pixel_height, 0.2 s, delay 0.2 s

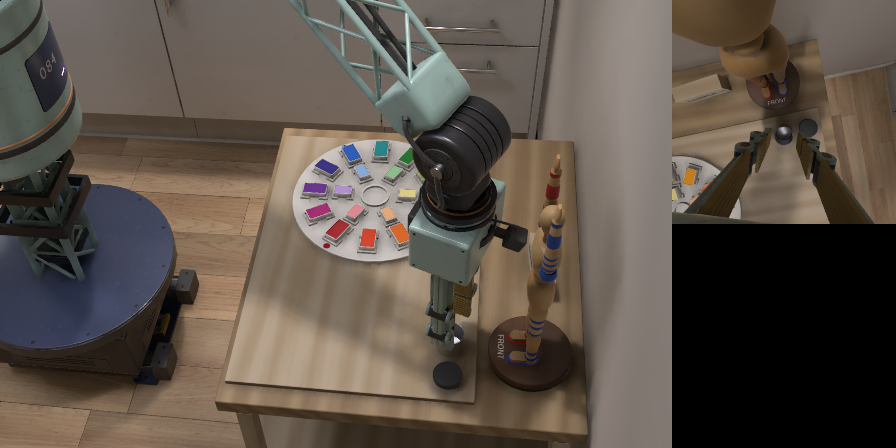R 95 1047 740, 0 100 1, -47 1 -88, 50. Camera 1129, -5 75 66, 100 6 0

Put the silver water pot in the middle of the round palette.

R450318077499500499500
